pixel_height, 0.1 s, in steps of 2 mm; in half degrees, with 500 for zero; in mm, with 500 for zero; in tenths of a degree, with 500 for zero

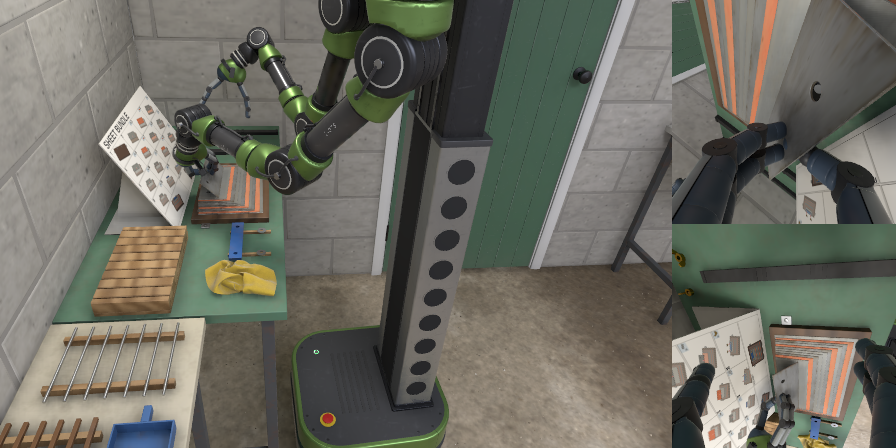R -332 593 1532, -21 94 -26, 96 25 13, 126, tips 0 -75 145, 12 74 147, -12 74 146. L -350 702 1308, 22 76 61, -83 48 -29, 0, tips 0 8 145, 12 -5 146, -12 -5 145. Base. Camera 1583, 3 56 83, 100 -5 0

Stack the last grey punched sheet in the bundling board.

R224107495t500500500i500501499m500500500 L207170439501500489501t500470480i500527484m500524486 B500500500
